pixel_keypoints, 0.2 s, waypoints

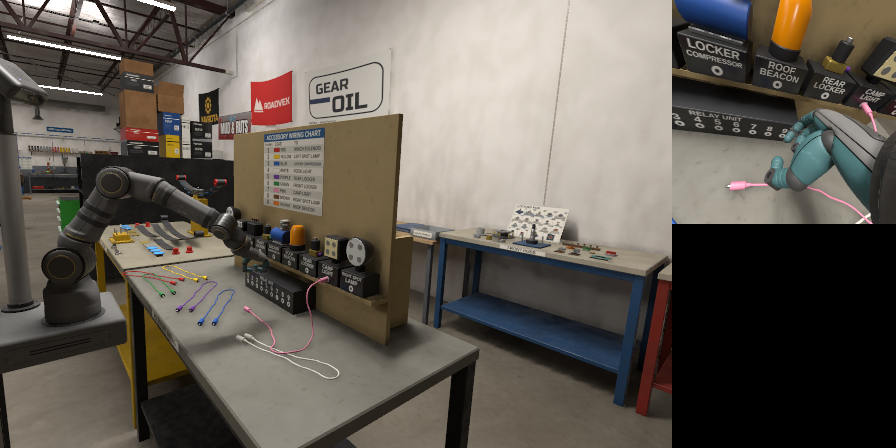R -272 165 1195, -20 83 52, 97 8 25, 14, tips 14 21 90, 14 59 91, 5 37 63. Base. Camera 1383, 4 -99 -15

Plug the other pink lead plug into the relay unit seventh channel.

R424559522413602510419600515t500500500i500500500m500501501 B500501500
